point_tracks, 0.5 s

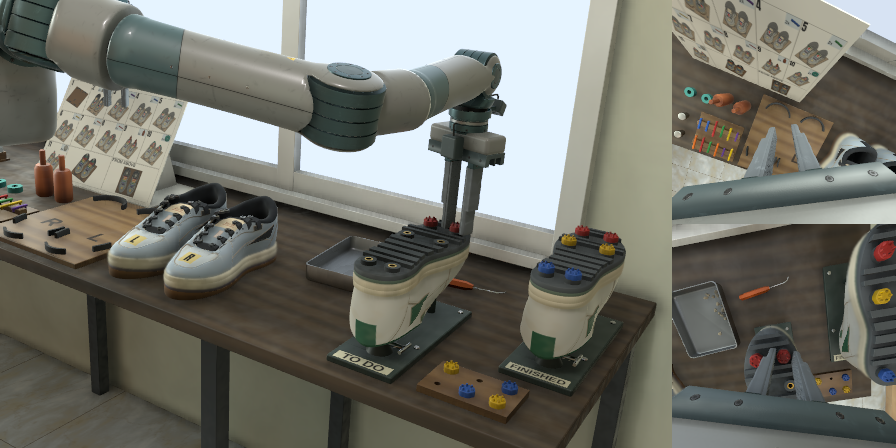R 208 0 1385, -6 94 33, 63 29 -72, 30. L -499 -279 1832, -5 94 33, 100 6 -2, 28. Base. Camera 637, 6 -94 -33
0: (464.0, 155.2, 1.346)
1: (445.7, 218.8, 1.404)
2: (467.2, 227.3, 1.367)
10: (113.5, 46.4, 1.792)
11: (125.9, 100.7, 1.831)
12: (104.8, 99.4, 1.832)
base: (0.000, 0.000, 0.000)

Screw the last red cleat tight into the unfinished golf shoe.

0: (463.8, 155.9, 1.346)
1: (456.7, 221.8, 1.395)
2: (455.7, 225.5, 1.376)
